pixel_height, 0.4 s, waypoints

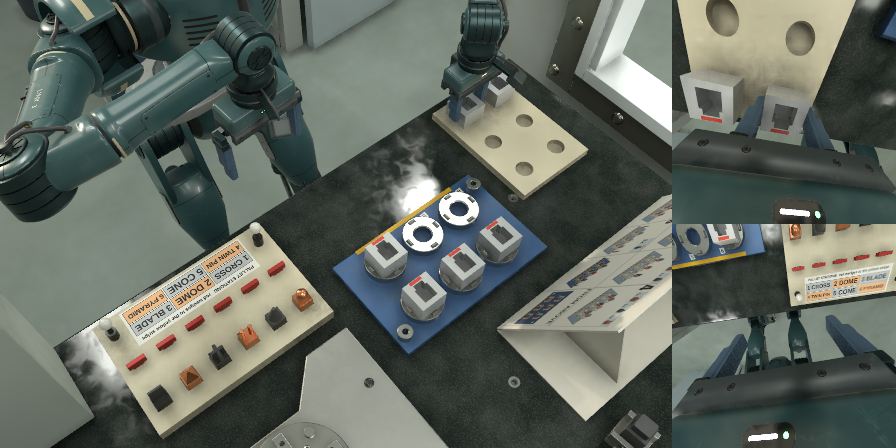R -127 828 656, 0 100 0, -74 0 -67, 110. L 227 1040 917, 0 100 0, -79 0 -61, 51. Base. Camera 1085, -2 85 53, 100 2 0

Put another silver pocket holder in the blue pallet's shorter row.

L466101059500500500490 B500500500
